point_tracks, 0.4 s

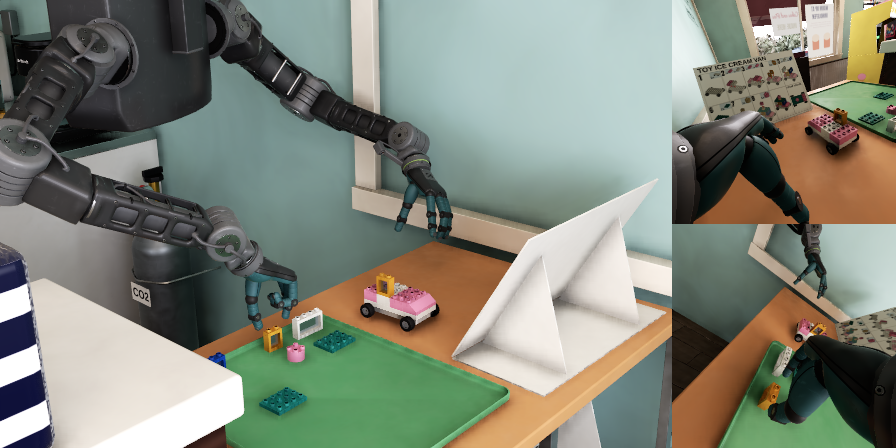R -115 169 1617, 4 94 34, 74 -25 63, 29, tips 16 16 124, 15 77 126, 6 43 74, -10 41 66. L 173 11 1906, -21 98 -4, -59 -10 80, 96, tips 15 12 123, 21 -106 124, 4 -106 125, -13 -107 122. Base. Camera 776, -3 -94 -34
0: (267.2, 254.7, 1.576)
1: (260.6, 320.5, 1.602)
2: (281.7, 311.9, 1.632)
3: (0.016, 0.016, 0.124)
4: (0.015, 0.077, 0.126)
5: (0.006, 0.043, 0.074)
6: (-0.010, 0.041, 0.066)
10: (427.6, 173.6, 1.911)
11: (398.2, 225.6, 1.952)
12: (434.4, 231.2, 1.860)
13: (0.015, 0.012, 0.123)
14: (0.021, -0.106, 0.124)
15: (0.004, -0.106, 0.125)
16: (-0.013, -0.107, 0.122)
base: (0.000, 0.000, 0.000)

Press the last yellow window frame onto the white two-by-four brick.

0: (266.5, 268.1, 1.585)
1: (259.9, 333.3, 1.611)
2: (280.8, 324.5, 1.641)
3: (0.015, 0.016, 0.124)
5: (0.006, 0.044, 0.074)
6: (-0.010, 0.041, 0.065)
10: (427.7, 173.6, 1.911)
11: (398.2, 225.6, 1.952)
12: (434.5, 231.2, 1.860)
